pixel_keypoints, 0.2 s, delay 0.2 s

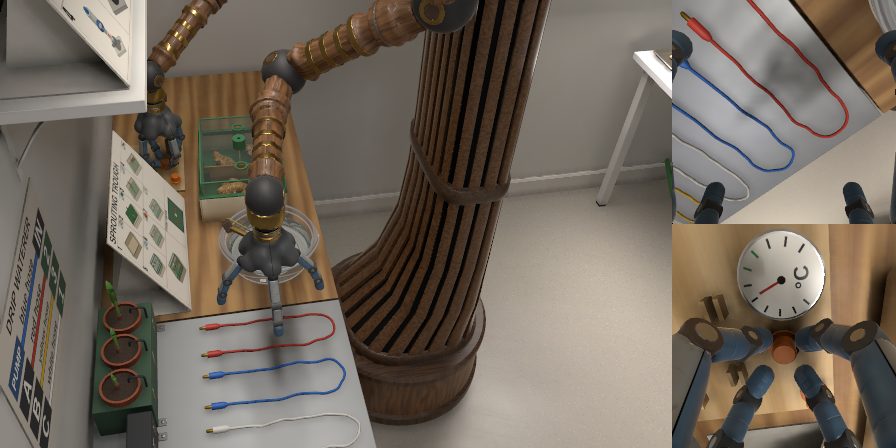R -511 -196 2097, -2 72 69, 73 48 -49, 36, tips 0 -28 179, 27 0 179, 0 28 179, -28 0 179. L -146 150 1573, -2 73 69, -21 -67 71, 195, tips 0 110 179, 110 0 179, 0 -110 179, -110 0 179. Base. Camera 2138, 2 -73 -69

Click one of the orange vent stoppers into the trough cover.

R324356504326400503335410505t500500500i500500500m500500500r500500501 L432543500428548500442654500 B500500500
